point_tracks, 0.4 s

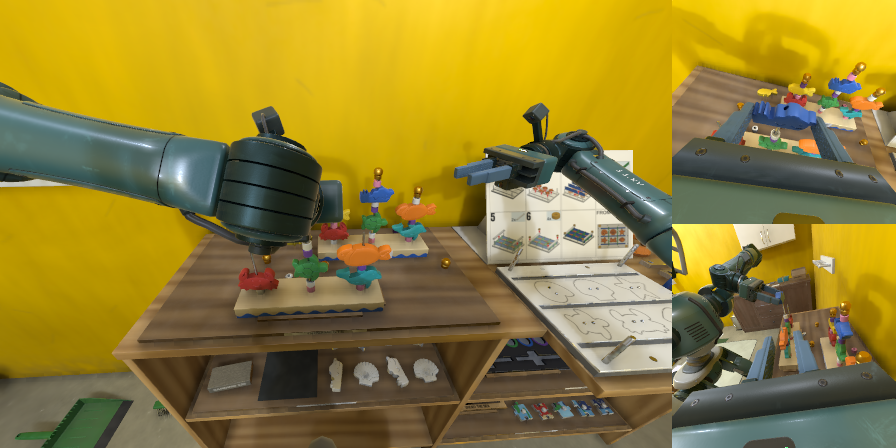R 246 -91 418, -97 23 -9, -20 -51 84, 27. L -53 -26 365, -4 -2 100, 100 -4 4, 81. Base. Camera 410, 0 -86 -52
0: (524.4, 160.9, 0.428)
1: (476.0, 178.5, 0.398)
2: (458.5, 170.3, 0.437)
10: (291.0, 201.5, 0.245)
11: (333.6, 206.2, 0.367)
12: (271.5, 208.5, 0.363)
base: (0.000, 0.000, 0.000)

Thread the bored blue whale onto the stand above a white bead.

10: (294.2, 224.6, 0.261)
11: (333.1, 222.4, 0.383)
12: (275.4, 224.7, 0.379)
